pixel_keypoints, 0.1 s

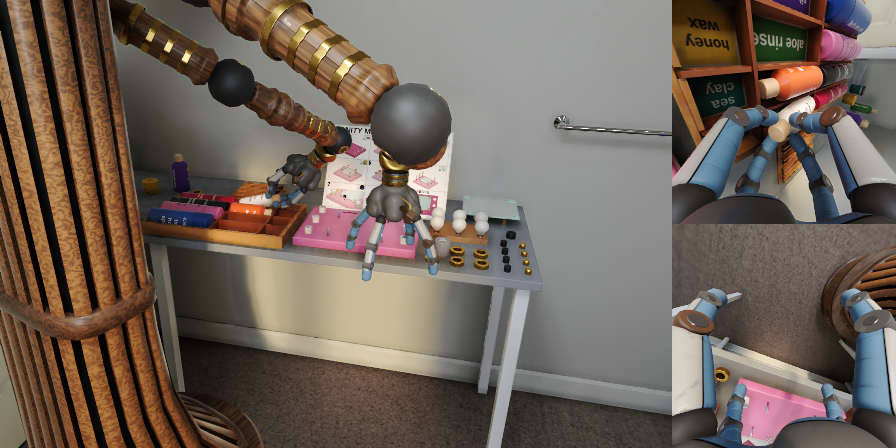R 128 74 1226, -2 92 40, -84 -23 50, 195, tips 0 -110 179, 109 0 179, 0 109 179, -109 0 179. L -193 -87 1651, -71 57 42, -63 -24 -74, 27, tips 0 23 178, 25 1 179, -1 -23 178, -25 0 179. Base. Camera 653, 2 -92 -40

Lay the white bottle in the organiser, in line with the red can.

R556475500t500500500 L460424502432456505439460499t500486493i478499488m501520489r524501486 B500500500
